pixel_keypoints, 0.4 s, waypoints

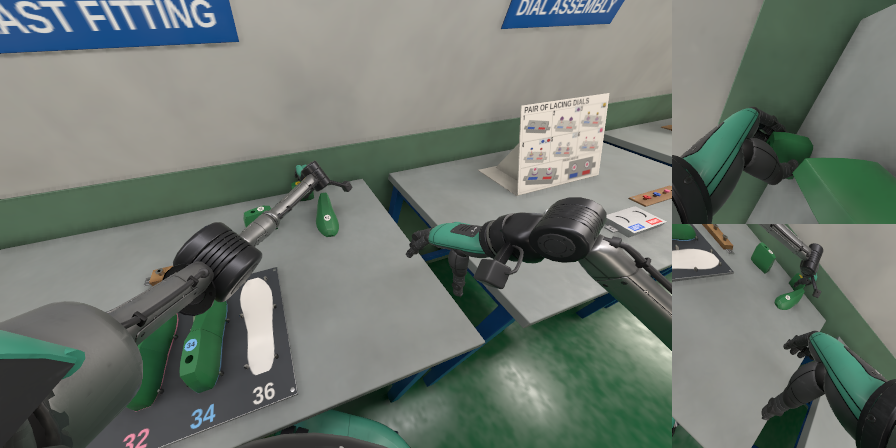R 196 91 449, 2 71 70, -57 -57 59, 96, tips 15 -9 124, 21 103 125, 4 103 125, -13 103 122, -28 102 103. L -108 -123 806, -37 46 81, -3 86 -51, 34, tips 16 -21 124, 20 -70 125, 4 -71 125, -13 -68 122, -28 -89 109. Base. Camera 1355, -1 -72 -69

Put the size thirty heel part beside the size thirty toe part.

R617504503622597502574539502t500500500i500500500m500500500r500500500l500500500 L478412488468451494469439485t501471491i500517495m501509497r500504499l500504500 B500500499
